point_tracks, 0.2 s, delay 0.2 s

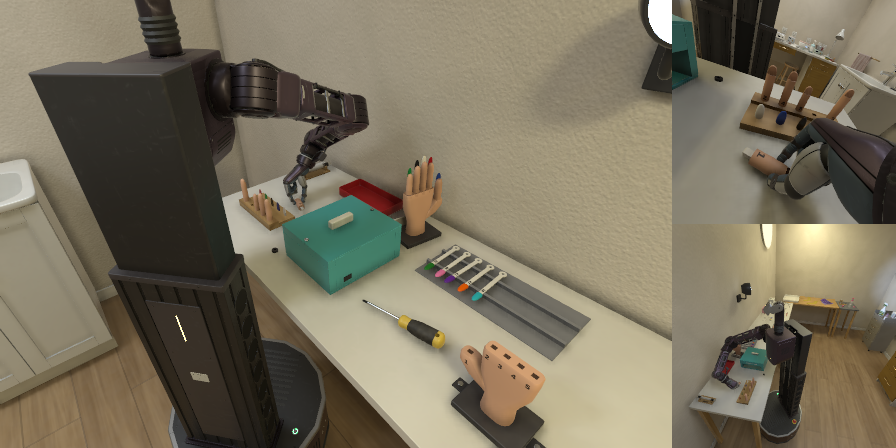R -125 -76 1248, 16 95 26, -93 23 -27, 9, tips 13 23 104, 13 51 106, 6 37 56, -8 34 50, -18 33 46. Base. Camera 644, -4 -83 -56
0: (289.7, 163.0, 1.218)
1: (300.8, 198.7, 1.252)
2: (292.4, 200.5, 1.245)
3: (0.013, 0.023, 0.104)
4: (0.013, 0.051, 0.106)
5: (0.006, 0.037, 0.056)
6: (-0.008, 0.034, 0.050)
7: (-0.018, 0.033, 0.046)
base: (0.000, 0.000, 0.000)

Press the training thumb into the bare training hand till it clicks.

0: (286.5, 149.1, 1.187)
1: (296.6, 186.1, 1.225)
2: (290.6, 187.4, 1.219)
3: (0.013, 0.030, 0.103)
4: (0.014, 0.043, 0.104)
5: (0.006, 0.037, 0.055)
6: (-0.008, 0.035, 0.049)
7: (-0.018, 0.034, 0.044)
